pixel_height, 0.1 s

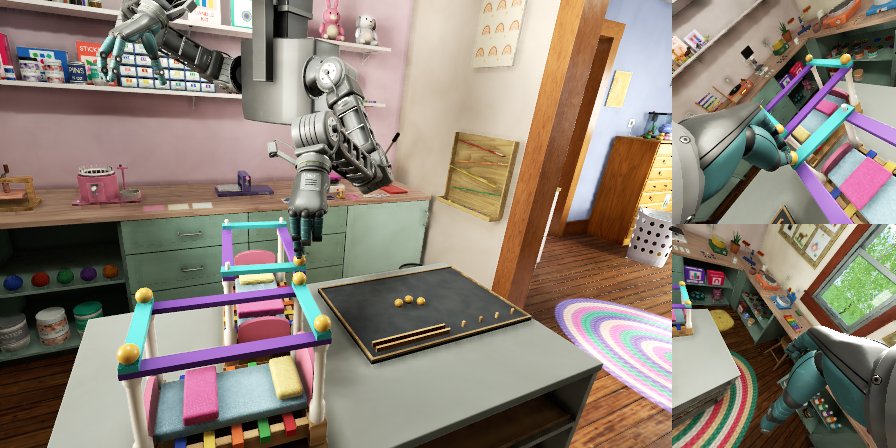R -448 -10 866, 0 100 0, -56 0 -83, 96, tips 15 -12 123, 21 106 124, 4 106 125, -13 107 122. L -48 260 582, -1 100 -1, -2 1 100, 0, tips 14 -41 124, 16 -53 126, 6 -44 68, -10 -41 60. Base. Camera 507, 2 34 94, 100 -6 0

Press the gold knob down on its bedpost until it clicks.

R137077517500500500500 L299257227502500500501t502493498i501508497m500500500r500500500 B500500500
